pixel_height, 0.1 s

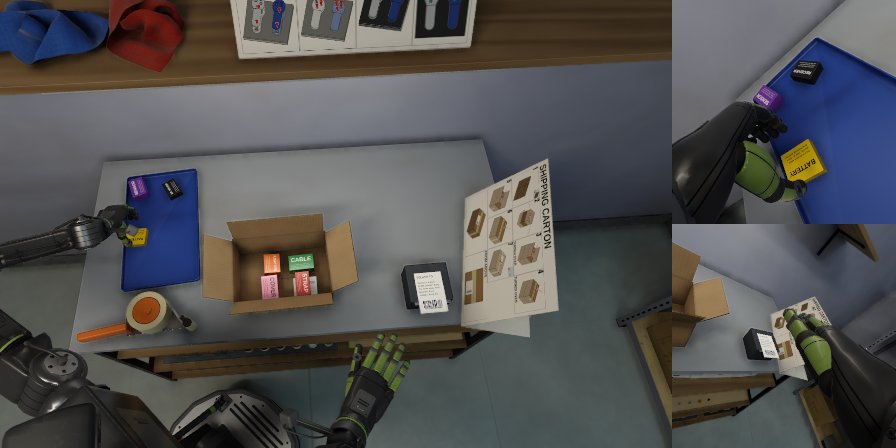R 68 939 104, 15 95 26, 46 -30 83, 30, tips 55 104 74, 27 144 97, 4 154 102, -18 145 97, -40 122 85. L -593 1168 552, 0 100 0, 4 0 -100, 67, tips 15 -6 124, 21 -88 125, 4 -89 125, -12 -89 121, -27 -89 109. Base. Camera 1237, 1 90 44, 100 -1 0

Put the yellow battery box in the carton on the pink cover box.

R365380298500500500501t500500500i500499500m500500500r501500500l500500499 L135233034500500500501t500501500i500500500m500501500r500500500l500497499 B500500500
